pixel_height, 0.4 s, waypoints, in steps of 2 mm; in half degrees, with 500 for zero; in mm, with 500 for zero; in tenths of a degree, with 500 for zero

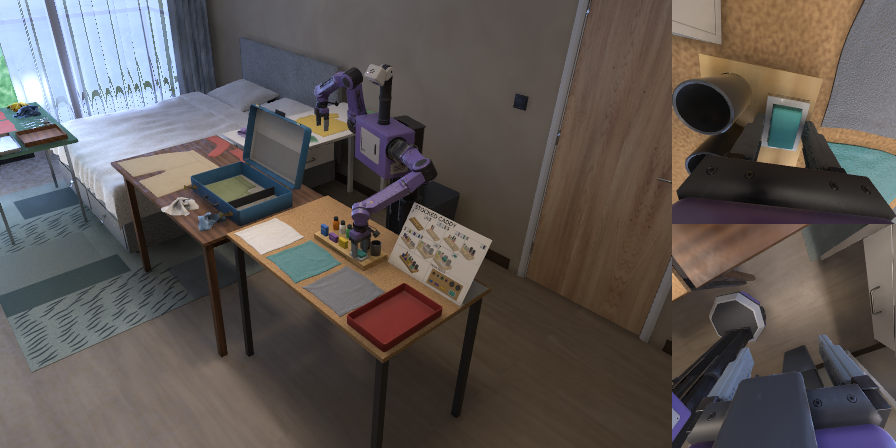R -74 1095 2990, 0 100 0, -44 0 90, 94. L 117 1331 1992, 0 100 -1, -76 0 -65, 52. Base. Camera 2207, 0 51 86, 100 -1 0

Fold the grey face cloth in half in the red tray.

R322125556 L359247448501500501500 B500500500
